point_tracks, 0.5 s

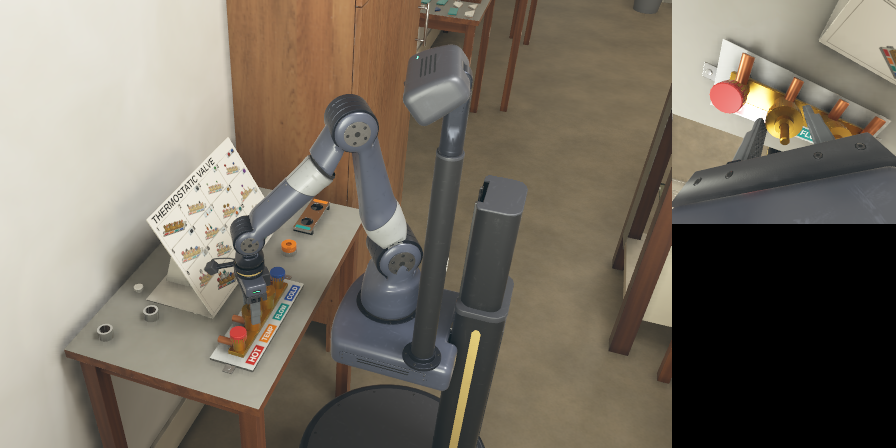R -200 205 1653, -3 81 59, -38 -56 74, 54. Base. Camera 1218, 3 -81 -59
0: (248.5, 270.6, 1.582)
1: (255.3, 319.6, 1.625)
2: (246.3, 299.4, 1.680)
base: (0.000, 0.000, 0.000)

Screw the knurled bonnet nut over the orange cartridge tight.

0: (248.1, 270.3, 1.583)
1: (266.2, 309.3, 1.654)
2: (234.9, 308.9, 1.653)
